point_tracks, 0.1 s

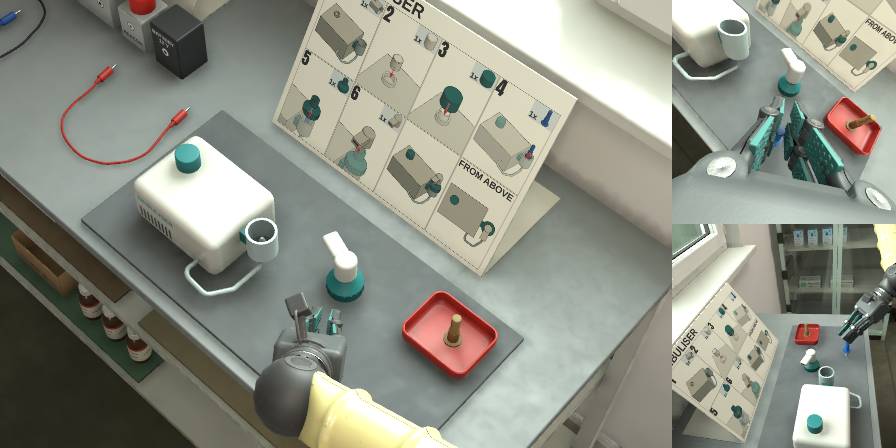R -17 136 1437, 13 -22 97, 98 16 -9, 12. Camera 1366, 1 -57 -82
0: (307.8, 361.1, 1.321)
1: (309.8, 327.2, 1.438)
2: (334.1, 331.3, 1.435)

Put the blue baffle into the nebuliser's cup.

0: (301.9, 332.0, 1.293)
1: (308.3, 301.4, 1.411)
2: (323.9, 303.9, 1.409)
